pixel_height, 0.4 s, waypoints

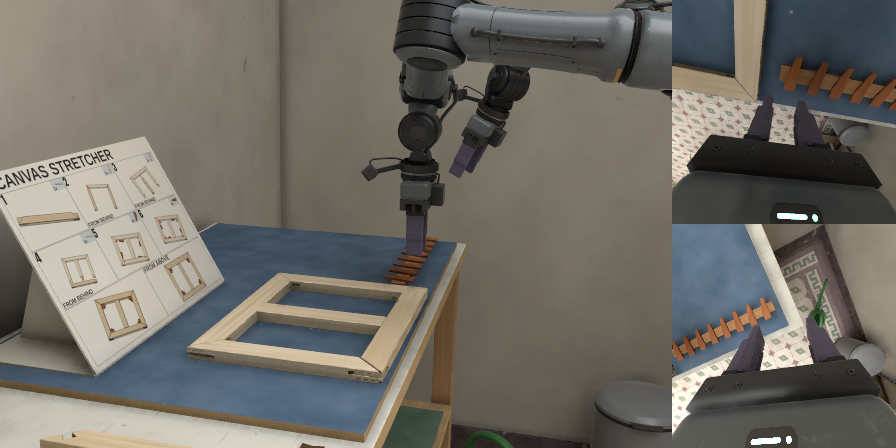R 279 279 1640, -37 90 22, 51 0 86, 60. L 149 368 1323, 0 100 0, 26 0 97, 31. Base. Camera 460, 0 24 97, 100 -1 0

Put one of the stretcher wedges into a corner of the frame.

R462167181500500500500 L415244093500500500500 B501500489
